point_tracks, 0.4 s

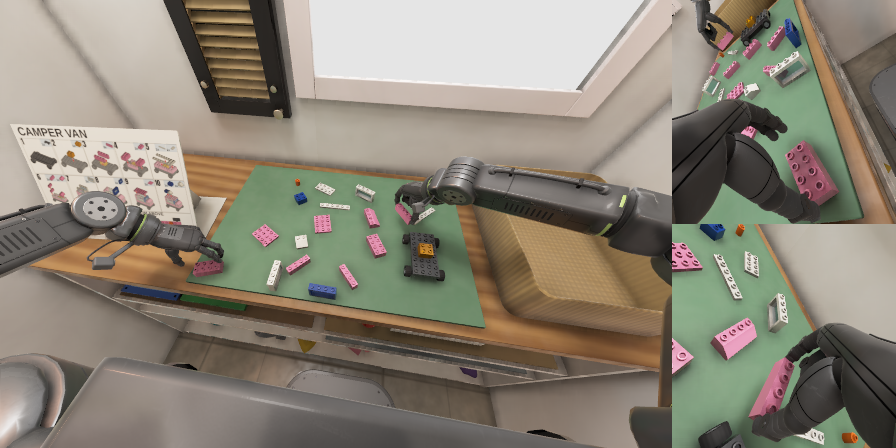R 187 -34 607, 1 63 78, -39 -72 58, 40, tips 12 3 105, 13 74 105, 5 37 55, -8 33 50, -17 33 45. L -327 87 539, 0 62 78, -98 14 -11, 74, tips 13 4 104, 20 -83 105, 5 -83 105, -8 -34 56, -18 -33 50. Base. Head 8 51. Camera 539, 0 -62 -78
0: (415.7, 175.4, 0.514)
1: (410.3, 218.2, 0.590)
2: (397.8, 203.2, 0.625)
3: (0.012, 0.003, 0.105)
4: (0.013, 0.074, 0.105)
5: (0.005, 0.037, 0.055)
6: (-0.008, 0.033, 0.050)
7: (-0.017, 0.033, 0.045)
10: (170.2, 229.3, 0.445)
11: (178.2, 262.4, 0.534)
12: (219.4, 256.0, 0.544)
13: (0.013, 0.004, 0.104)
14: (0.020, -0.083, 0.105)
15: (0.005, -0.083, 0.105)
16: (-0.008, -0.034, 0.056)
17: (-0.018, -0.033, 0.050)
base: (0.000, 0.000, 0.000)
head: (0.148, 0.895)

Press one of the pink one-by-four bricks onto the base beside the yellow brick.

0: (429.4, 202.7, 0.457)
1: (414.7, 244.3, 0.537)
2: (412.4, 229.3, 0.565)
3: (0.013, 0.016, 0.105)
4: (0.013, 0.062, 0.105)
5: (0.005, 0.038, 0.053)
6: (-0.008, 0.033, 0.049)
7: (-0.017, 0.033, 0.044)
10: (170.2, 229.3, 0.445)
11: (178.1, 262.3, 0.533)
12: (219.4, 255.9, 0.544)
13: (0.013, 0.004, 0.105)
14: (0.020, -0.083, 0.106)
16: (-0.009, -0.034, 0.055)
17: (-0.017, -0.033, 0.051)
head: (0.146, 0.895)
